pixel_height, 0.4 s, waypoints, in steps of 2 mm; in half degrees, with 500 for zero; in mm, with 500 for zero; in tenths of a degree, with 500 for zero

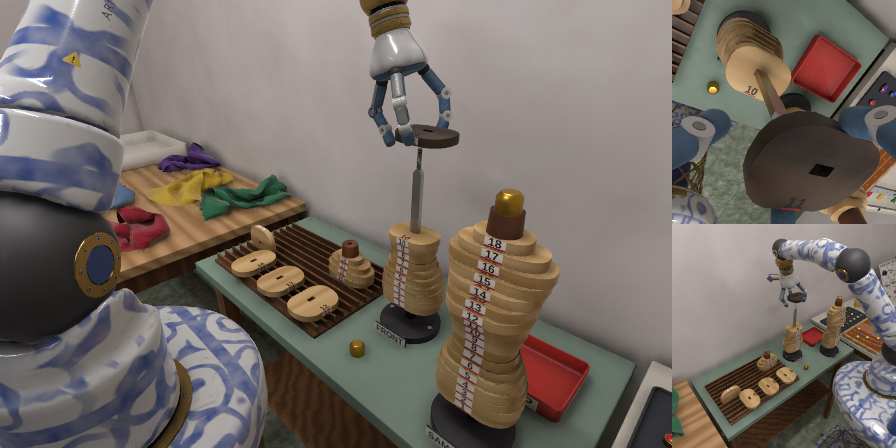R 114 146 610, 21 95 -23, 66 -31 -69, 79, tips 0 -46 146, 42 23 147, -42 23 147. Base. Camera 1275, -2 44 90, 100 4 0

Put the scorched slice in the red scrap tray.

R477136564503489505485t500499501i490499499m510499499 B500500500
